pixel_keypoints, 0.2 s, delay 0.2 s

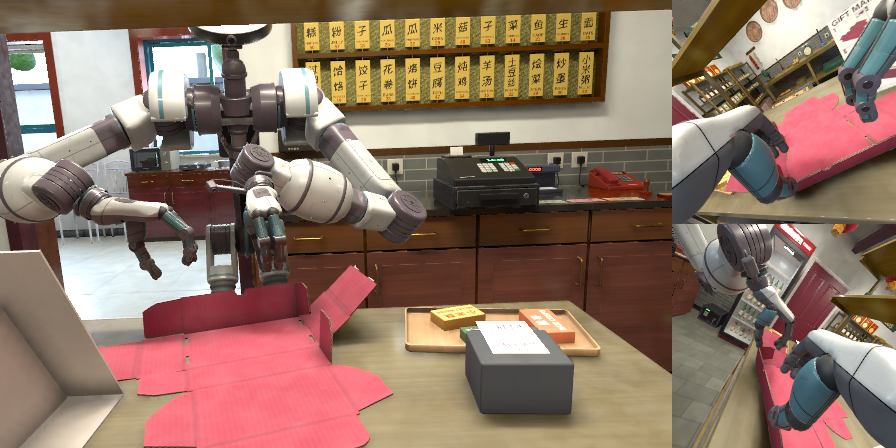R -327 76 972, 43 90 12, 89 -40 -21, 60, tips 21 18 153, 30 98 154, 5 99 155. L -142 78 1004, 14 99 -6, -36 11 93, 44, tips 21 -25 153, 30 -90 155, 6 -91 154. Base. Camera 386, -4 -98 -19

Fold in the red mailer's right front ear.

R293497506324579502349544506t500500500i500500500m500500500 L423469500427556503434554497t500500500i500500500m500500500 B500500500
